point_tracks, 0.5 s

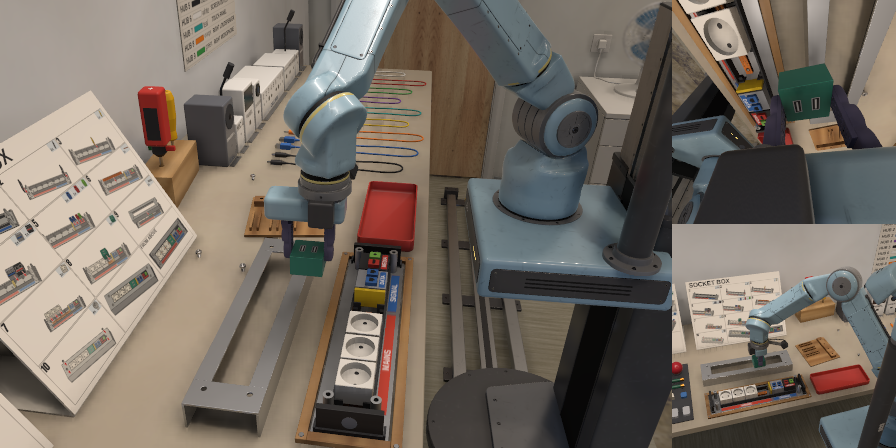R -16 37 812, -2 87 49, -99 -7 10, 44. Base. Camera 1405, 1 -87 -50
0: (324.0, 170.1, 0.753)
1: (346.5, 251.5, 0.809)
2: (300.6, 247.9, 0.815)
base: (0.000, 0.000, 0.000)

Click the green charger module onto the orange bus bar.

0: (387.8, 204.3, 0.758)
1: (403.0, 282.7, 0.814)
2: (363.6, 279.1, 0.821)
